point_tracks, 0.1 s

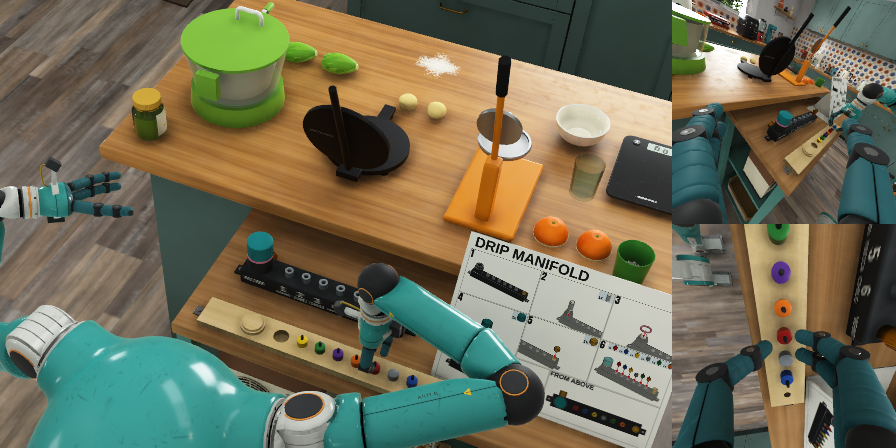R 72 250 1873, 0 63 78, 40 -71 58, 25, tips 0 -22 145, 12 20 146, -12 20 146. L -409 -53 1881, 94 -9 33, 34 41 -85, 126, tips 0 75 145, 12 -74 147, -12 -74 147. Base. Camera 2365, 3 -70 -71
0: (375.5, 320.5, 1.780)
1: (369.1, 365.5, 1.860)
2: (378.0, 346.8, 1.886)
3: (0.000, -0.022, 0.145)
4: (0.012, 0.020, 0.146)
5: (-0.012, 0.020, 0.146)
10: (52.1, 199.7, 1.841)
11: (124.0, 210.1, 1.819)
12: (112.3, 180.4, 1.943)
13: (0.000, 0.075, 0.145)
14: (0.012, -0.074, 0.147)
15: (-0.012, -0.074, 0.147)
base: (0.000, 0.000, 0.000)

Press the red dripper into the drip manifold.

0: (375.5, 320.3, 1.779)
1: (369.1, 365.2, 1.860)
2: (378.0, 346.7, 1.885)
10: (52.0, 199.7, 1.841)
11: (123.9, 210.1, 1.818)
12: (112.2, 180.3, 1.943)
